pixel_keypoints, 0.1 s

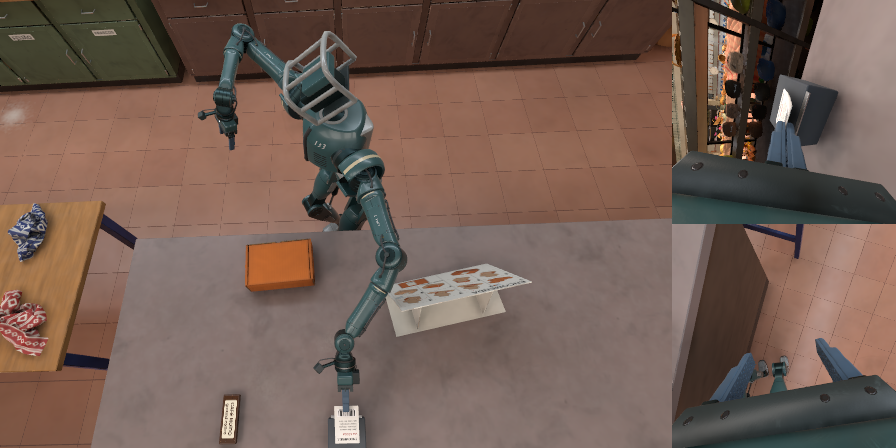R -442 -345 1499, -19 52 83, -51 -78 37, 85. L 32 576 1164, 3 100 2, 2 -2 100, 0. Base. Camera 1414, -4 -42 -91

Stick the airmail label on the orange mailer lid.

R389338500 L506703475507757480507765471 B500500500
